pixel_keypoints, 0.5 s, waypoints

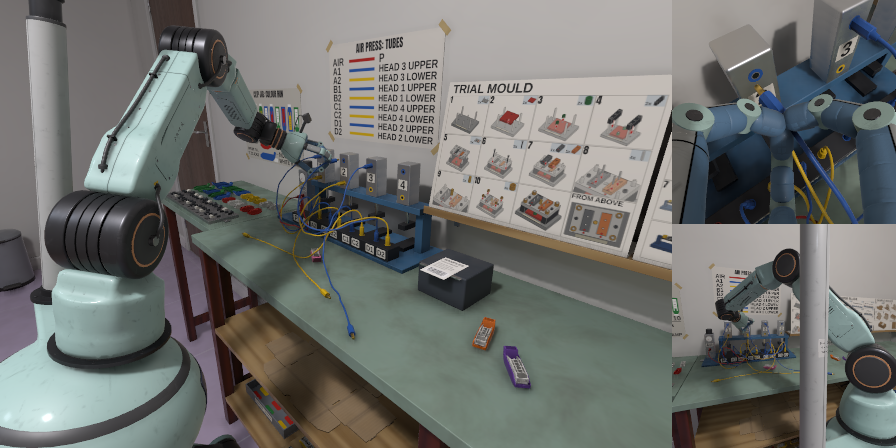R -20 -186 1129, 89 36 28, -12 77 -63, 1, tips 0 -7 130, 9 3 133, -8 3 133. Base. Camera 438, -2 -94 -34

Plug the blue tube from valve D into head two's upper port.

R458381504495405500494409505t500506496i486494490m514494489
